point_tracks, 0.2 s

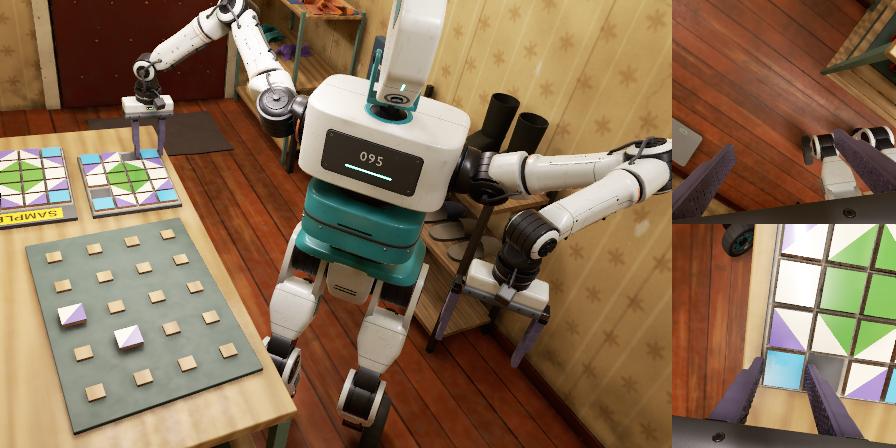R -542 -211 1686, -17 78 60, -88 15 -45, 54. L 256 217 1049, -17 78 60, -94 -32 15, 128. Base. Camera 971, 17 -78 -60
0: (147.2, 113.2, 1.614)
1: (161.0, 149.1, 1.703)
2: (134.8, 151.4, 1.670)
10: (500.0, 296.8, 0.977)
11: (437.6, 329.4, 1.060)
12: (517.5, 358.3, 1.038)
base: (0.000, 0.000, 0.000)

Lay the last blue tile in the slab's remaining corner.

0: (147.2, 111.1, 1.609)
1: (162.0, 147.1, 1.699)
2: (133.6, 149.6, 1.663)
10: (500.0, 296.7, 0.977)
11: (437.6, 329.4, 1.060)
12: (517.4, 358.3, 1.038)
